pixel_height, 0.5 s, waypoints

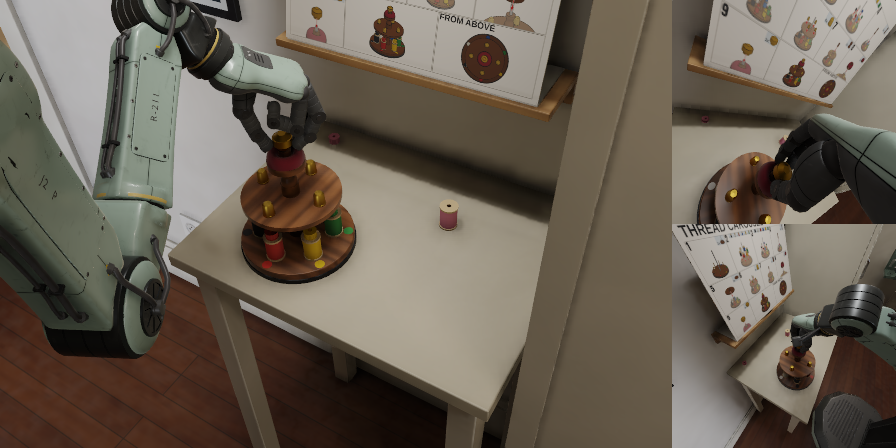R -124 589 779, 0 100 0, 97 0 24, 25, tips 19 35 148, 31 77 150, 8 79 150, -13 52 67. Camera 800, -5 70 71, 100 8 0

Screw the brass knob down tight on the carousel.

R280137210499416500506t500497500i500504500m500502500r500498504
